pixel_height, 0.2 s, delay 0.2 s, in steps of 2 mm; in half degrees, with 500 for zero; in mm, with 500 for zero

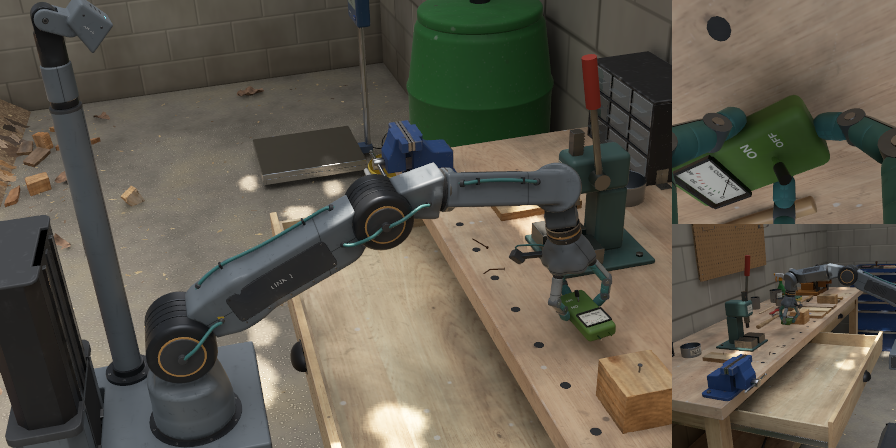R 372 951 1345, 20 98 4, 67 -16 73, 56, tips 0 -38 146, 27 16 144, -33 19 146. Camera 1903, -4 49 87, 100 8 0

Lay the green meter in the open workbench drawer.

R554298476499500501485t500523492i481489491m526477486
